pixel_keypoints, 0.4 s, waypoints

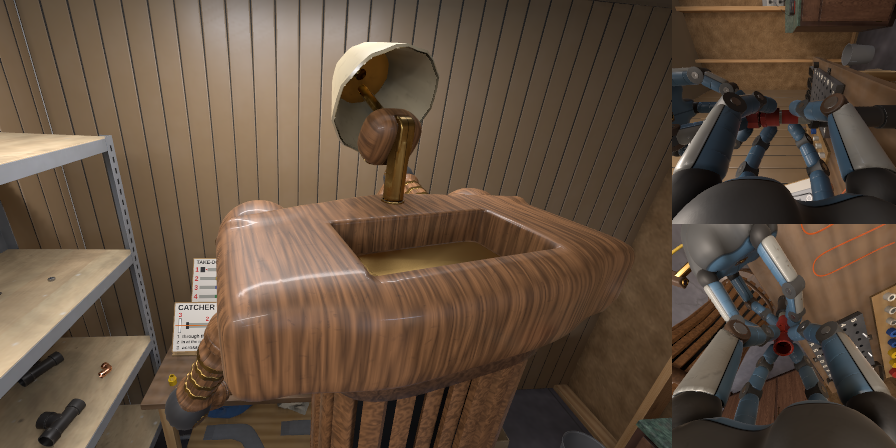R 25 458 1206, -5 92 39, 94 -9 32, 22, tips 0 -22 179, 21 0 178, 0 20 179, -21 1 179. L 12 520 1230, 100 2 8, 1 93 -37, 34, tips 0 24 177, 28 1 178, -1 -29 178, -24 -1 178. Base. Camera 1127, 5 -92 -39

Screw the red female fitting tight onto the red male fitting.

R507639500501675508509678491t500514493i481500489m500478488r520500489 L471697500502705502502688498t498492496i491494496m504511495r515509492 B500500500
